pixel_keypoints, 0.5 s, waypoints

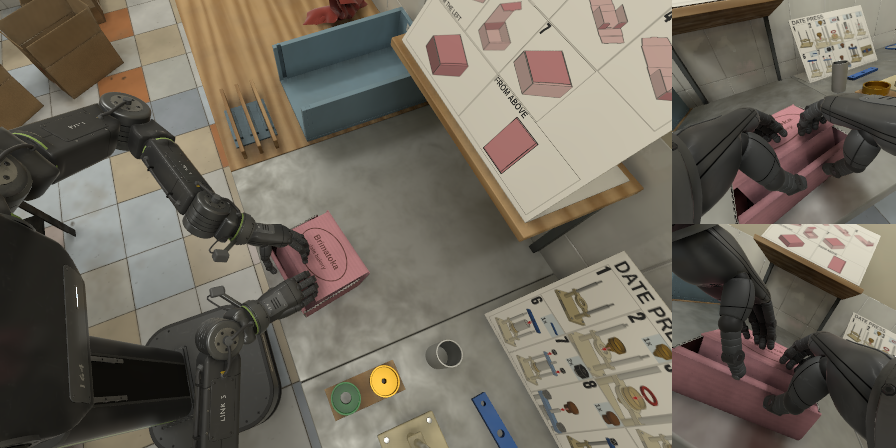R -84 128 770, 26 -6 96, 82 -51 -25, 47, tips 12 9 104, 17 68 105, 4 68 105, -10 69 102, -23 71 91. L -102 86 773, 28 74 61, -93 35 -1, 57, tips 13 -4 104, 18 -74 105, 4 -74 105, -10 -85 102, -23 -77 91. Base. Camera 1641, -2 -40 -92

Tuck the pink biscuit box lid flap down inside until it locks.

R437610505450598503472578505t500501500i500500500r500500500 L430494496434567496470546497t500506500i500494500m500494500r500505500l499496498 B500500500
